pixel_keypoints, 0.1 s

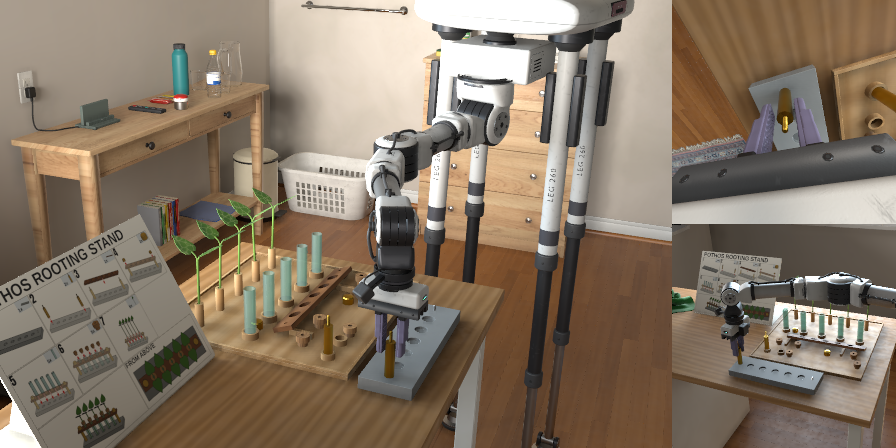R 96 213 1395, -2 94 34, -89 -17 42, 25. Base. Camera 775, 2 -94 -35

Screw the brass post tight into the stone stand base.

R556587500558683504549679496 B500500500
